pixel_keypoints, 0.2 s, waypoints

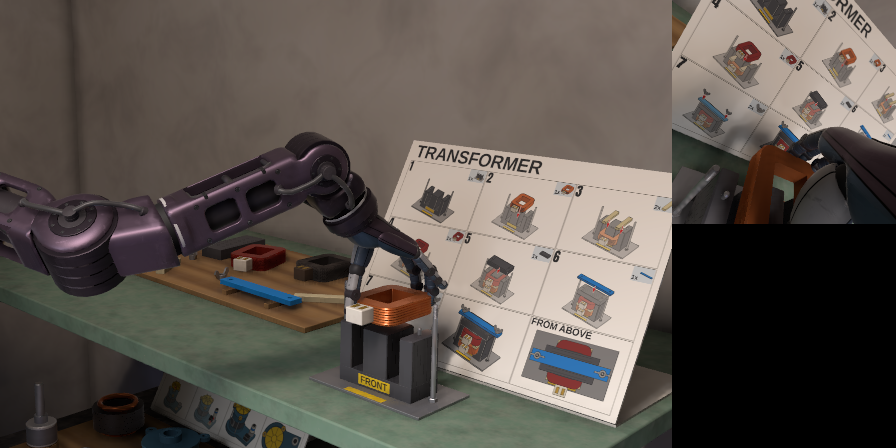R 60 92 1177, 0 97 24, 90 -11 42, 81, tips 7 -11 102, 19 86 103, 4 91 103, -12 87 101, -24 97 79. Base. Camera 454, 1 -98 -22

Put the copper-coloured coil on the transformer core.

R548470500514623502580607498t498532502i499485502m500488501r503488501l500501499 B500500500
